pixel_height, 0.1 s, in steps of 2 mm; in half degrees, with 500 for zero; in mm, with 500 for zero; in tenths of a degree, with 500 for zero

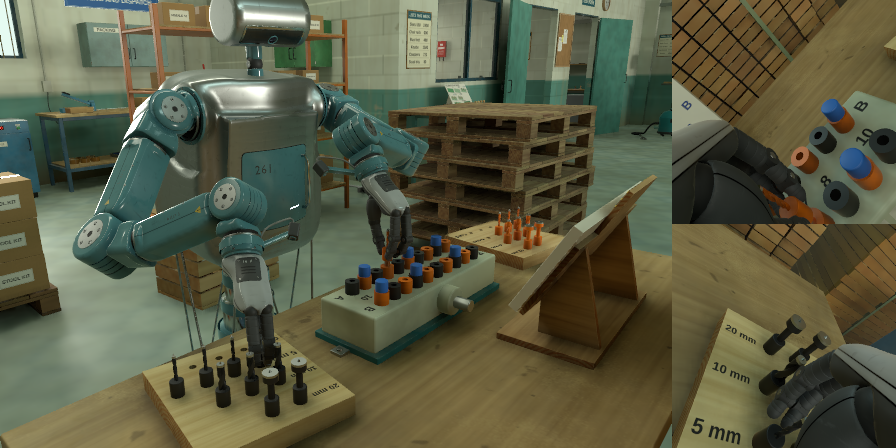R -117 385 678, 0 100 0, 20 0 -98, 28, tips 15 25 124, 24 68 125, 6 68 125. L 88 311 898, 0 100 0, -62 0 78, 10, tips 15 -34 124, 24 -59 126, 6 -58 125. Base. Camera 1238, -1 28 96, 100 2 0

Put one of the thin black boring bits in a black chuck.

R259353424500500500501t500500500i500501500m500500500 L386251462500500500490t502479492i497511495m499510496 B500500500
